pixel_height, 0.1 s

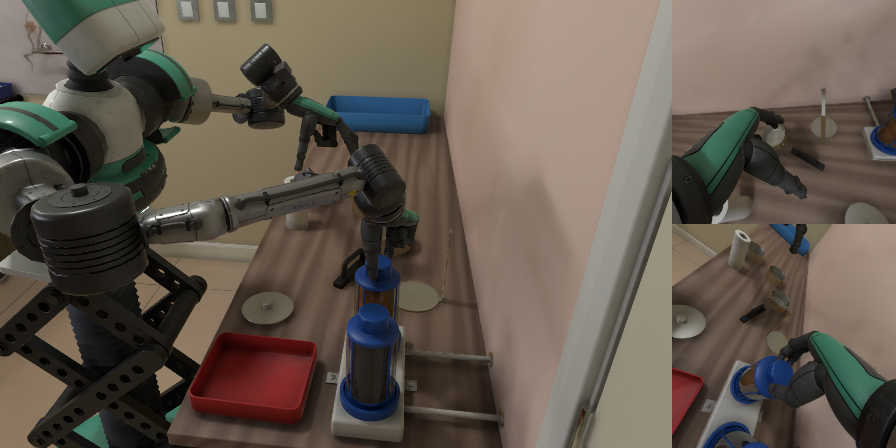R 70 459 700, 1 100 -2, 30 1 95, 33, tips 18 22 124, 25 70 125, 6 70 125, -10 43 56, -22 42 51. L -16 395 971, 11 94 -32, -95 0 -32, 96, tips 15 12 123, 23 -106 124, 6 -106 125, -10 -40 66, -21 -39 60. Base. Camera 656, 0 48 88, 100 0 0

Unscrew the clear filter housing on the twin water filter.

R378264194501449502485t502544481i496477492m499480492r500500500l500500500 L327161260500500500500t500500500i500500500r500500501l500500500 B500500500
